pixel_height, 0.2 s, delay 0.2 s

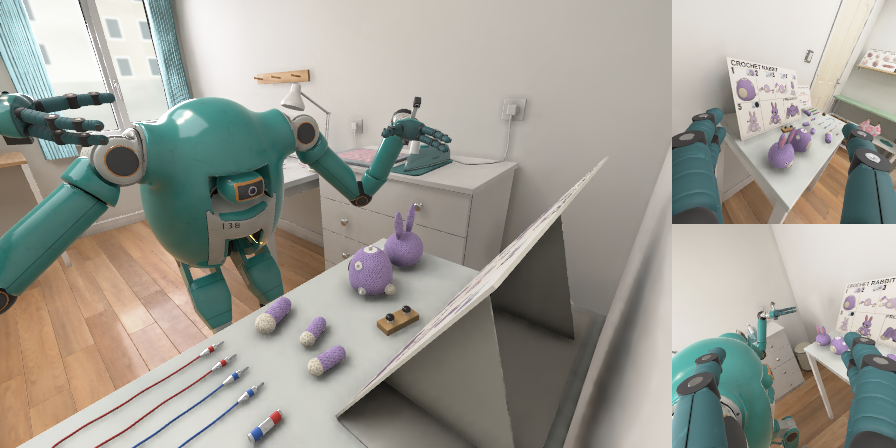R -390 30 556, 91 7 41, 37 31 -88, 126, tips 0 -75 146, 12 74 147, -12 74 147. L 187 136 799, -6 7 -100, -98 -20 5, 126, tips 0 75 145, 12 -74 147, -12 -74 147. Base. Camera 380, -2 40 91, 100 5 0

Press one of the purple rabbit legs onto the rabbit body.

B508506497
